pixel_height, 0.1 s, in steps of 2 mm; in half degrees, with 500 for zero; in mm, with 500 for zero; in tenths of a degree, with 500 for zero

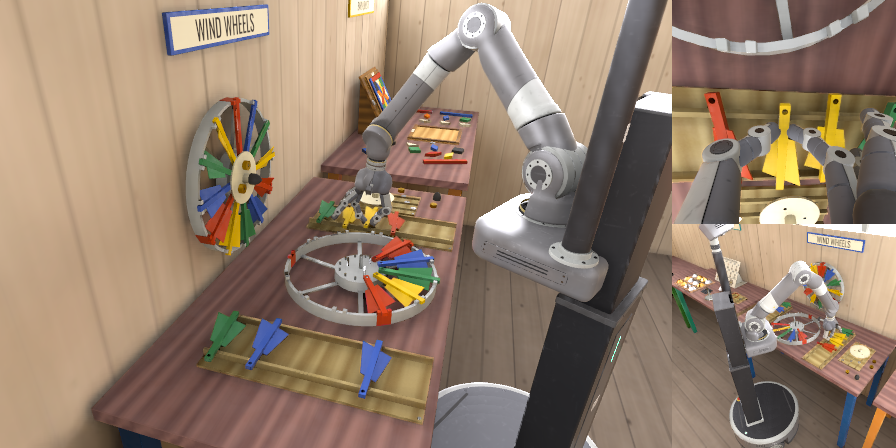R 121 674 1360, -7 100 2, -96 -7 29, 7, tips 0 -17 175, 30 105 171, 0 14 177, -30 106 170. Base. Camera 1520, 1 46 89, 100 -2 0

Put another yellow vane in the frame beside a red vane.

R368213432500500500493t500521490i500495502m500468482r500492504 B500500500
